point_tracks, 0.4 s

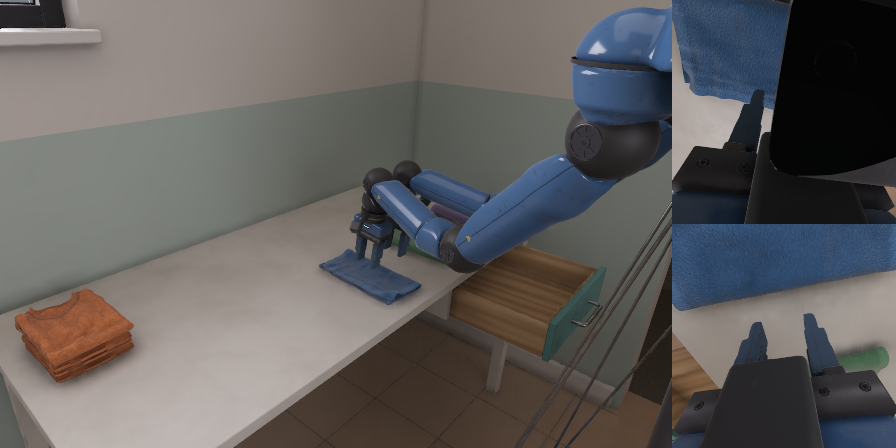R 166 67 1388, -9 88 46, -71 -39 59, 43. L 85 94 1314, -9 88 46, 70 39 -59, 43. Base. Camera 1484, 2 -92 -40
0: (400.1, 208.9, 1.332)
1: (402.4, 251.5, 1.369)
2: (385.2, 242.3, 1.407)
10: (372.5, 218.6, 1.258)
11: (375.5, 263.4, 1.295)
12: (358.1, 253.3, 1.332)
base: (0.000, 0.000, 0.000)

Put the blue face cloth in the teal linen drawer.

0: (389.6, 214.0, 1.335)
1: (393.5, 256.9, 1.367)
2: (376.7, 248.3, 1.406)
10: (361.7, 224.5, 1.264)
11: (366.7, 269.5, 1.296)
12: (349.8, 260.1, 1.336)
